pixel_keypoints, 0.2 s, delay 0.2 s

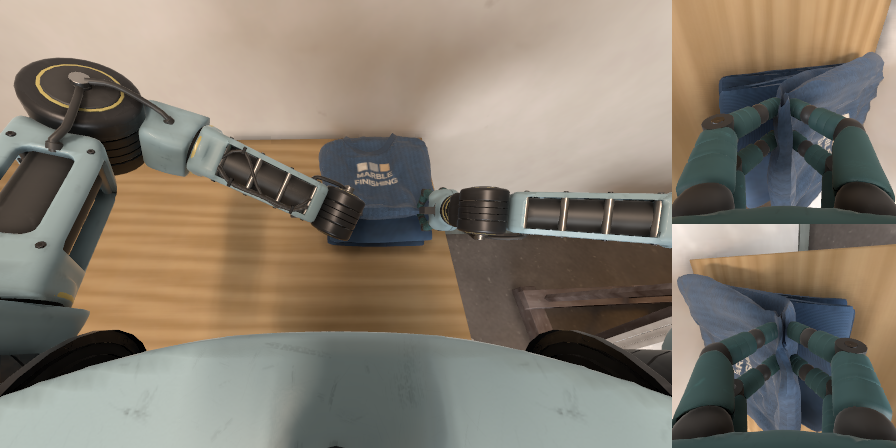R 223 -35 602, -1 -7 100, 1 100 7, 3, tips 18 -11 128, 19 8 128, -19 10 129, -19 -8 129. L 2 -30 601, 0 -6 100, -1 -100 -6, 0, tips 18 8 128, 19 -8 128, -19 -9 129, -19 9 129. Base. Head 0 62. Camera 636, 0 -47 -88

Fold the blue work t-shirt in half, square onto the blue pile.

R612500525588491521588500519t501525485i500464471m500463470r500538469 L500503525500493520500505520t501475484i500536471m500538470r500462469 B500500500 E499499
